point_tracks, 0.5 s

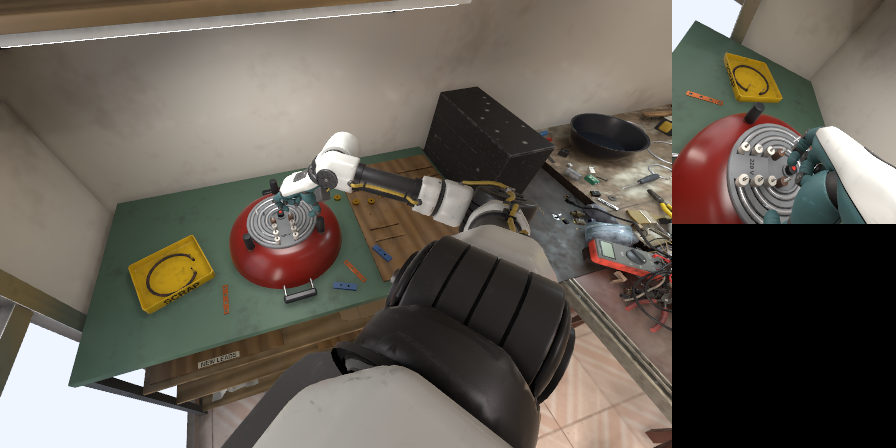R -100 -30 738, -3 63 78, -98 -15 9, 34, tips 16 11 115, 16 77 109, 6 44 75, -10 40 66, -22 39 60. Base. Head -51 51. Camera 732, 0 -63 -78
0: (293.1, 177.5, 0.644)
1: (307.3, 213.2, 0.735)
2: (287.3, 210.2, 0.740)
3: (0.016, 0.011, 0.115)
4: (0.016, 0.077, 0.109)
5: (0.006, 0.044, 0.075)
6: (-0.010, 0.040, 0.066)
7: (-0.022, 0.039, 0.060)
base: (0.000, 0.000, 0.000)
head: (-0.890, 0.888)

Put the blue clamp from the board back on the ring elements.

0: (301.0, 174.2, 0.645)
1: (310.6, 211.4, 0.734)
2: (298.2, 205.1, 0.746)
3: (0.016, 0.021, 0.106)
4: (0.017, 0.067, 0.106)
5: (0.006, 0.044, 0.073)
6: (-0.010, 0.041, 0.064)
7: (-0.021, 0.039, 0.058)
